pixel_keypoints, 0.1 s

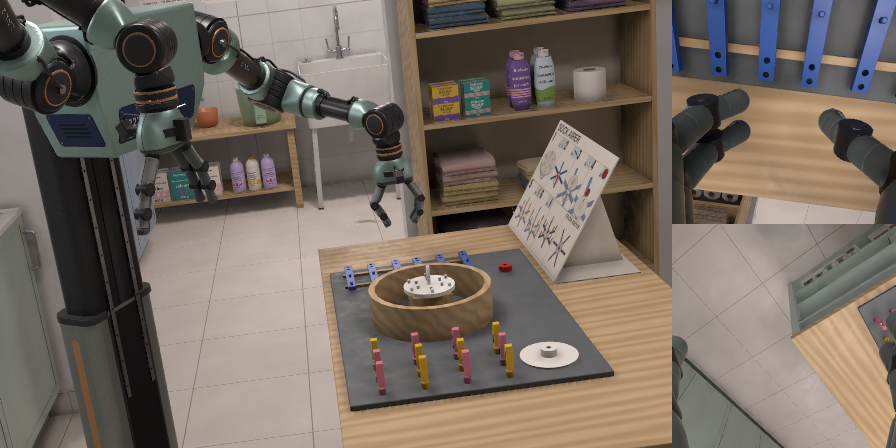R -233 -23 1354, 12 95 30, 47 -32 82, 126, tips 0 -75 146, 12 74 147, -12 74 147. L 150 -15 2168, 18 94 30, -98 21 -5, 45, tips 0 32 145, 12 -31 147, -12 -31 147. Base. Camera 789, -12 -95 -30

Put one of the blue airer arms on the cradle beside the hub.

R325354501307498500368451500 L554416500547494500578484500t500500500i500499500m500499500 B519499467
